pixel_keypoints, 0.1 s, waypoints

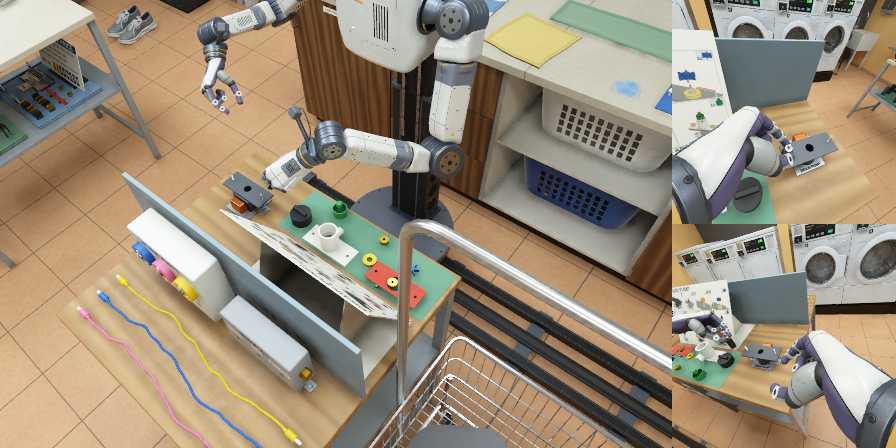R -295 -337 1498, 61 77 20, -65 63 -42, 21, tips 15 22 124, 15 72 125, 6 43 75, -10 40 67, -21 39 60. L -175 -126 1378, -41 10 91, 70 -61 38, 2, tips 15 -34 124, 16 -58 125, 7 -45 62, -10 -43 56, -22 -42 51. Base. Camera 1146, -8 -60 -79

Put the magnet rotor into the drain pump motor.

R368270500402315501390329499t500500500i500500500m500500500r500500500l501500500 L421409526412419523407423526t501489497i502511496m500500500r500501500l500500500 B500500500
